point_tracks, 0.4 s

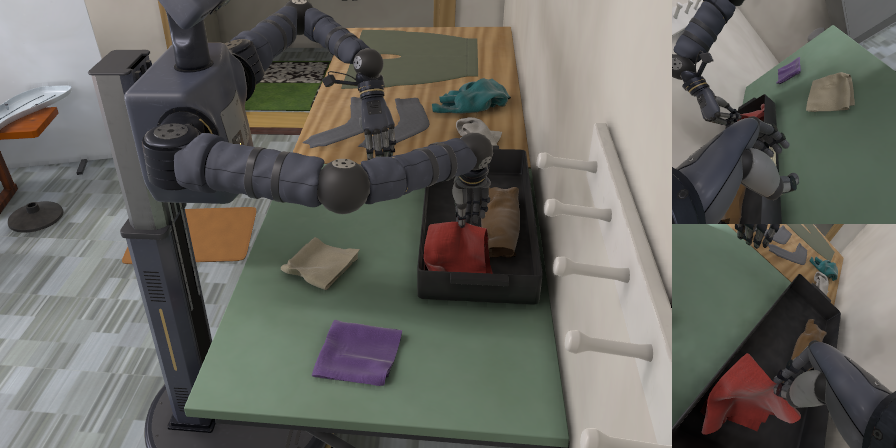R 277 -10 1584, 3 91 42, 16 -42 89, 0, tips 15 40 125, 22 52 126, 4 51 126, -13 47 122, -28 49 109. L 88 -171 1780, 6 83 55, -11 -55 83, 40, tips 15 -20 124, 21 -74 125, 4 -74 126, -13 -75 122, -28 -77 109. Base. Camera 1019, -6 -83 -55
0: (463.4, 167.2, 1.533)
1: (461.2, 220.4, 1.575)
2: (461.2, 216.6, 1.593)
3: (0.015, 0.040, 0.125)
4: (0.022, 0.052, 0.126)
5: (0.004, 0.051, 0.126)
6: (-0.013, 0.047, 0.122)
7: (-0.028, 0.049, 0.109)
10: (368.7, 109.1, 1.714)
11: (368.7, 148.1, 1.805)
12: (372.3, 159.3, 1.756)
13: (0.015, -0.020, 0.124)
14: (0.021, -0.074, 0.125)
15: (0.004, -0.074, 0.126)
16: (-0.013, -0.075, 0.122)
17: (-0.028, -0.077, 0.109)
base: (0.000, 0.000, 0.000)

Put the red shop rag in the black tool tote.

0: (462.4, 179.3, 1.601)
1: (460.4, 230.4, 1.639)
2: (460.4, 226.9, 1.657)
3: (0.016, 0.054, 0.120)
4: (0.020, 0.043, 0.123)
5: (0.004, 0.048, 0.124)
6: (-0.013, 0.046, 0.122)
10: (368.7, 109.1, 1.714)
11: (368.6, 148.2, 1.805)
12: (372.2, 159.4, 1.756)
16: (-0.012, -0.075, 0.122)
17: (-0.027, -0.077, 0.109)
